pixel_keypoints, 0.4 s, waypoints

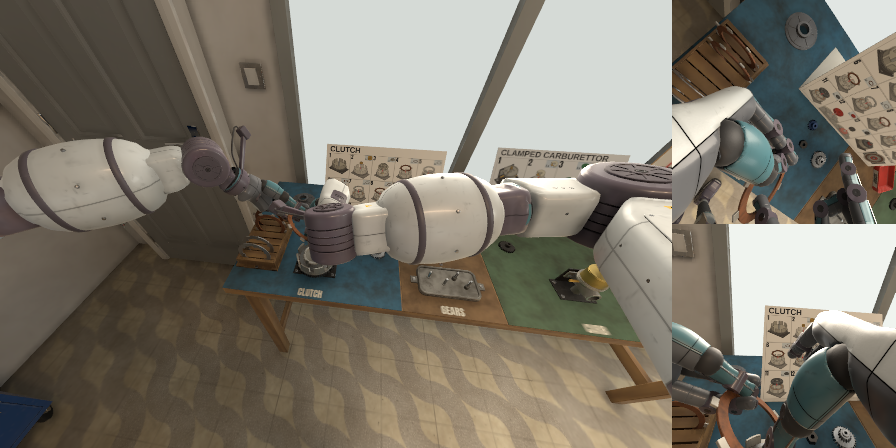R -42 -37 604, -31 25 92, 44 -82 37, 85, tips 15 -17 150, 22 124 155, 9 54 93. L -93 -39 613, 91 35 23, 32 -23 -92, 0, tips 18 -60 149, 32 -59 153, 5 -61 153. Base. Head 6 46. Camera 645, 0 -70 -72

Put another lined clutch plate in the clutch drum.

R505437477481488482497445479t498502501i500502499m500500500 L421451500465474494464479506t507479490i496516492m502508496 B500500500 E499500
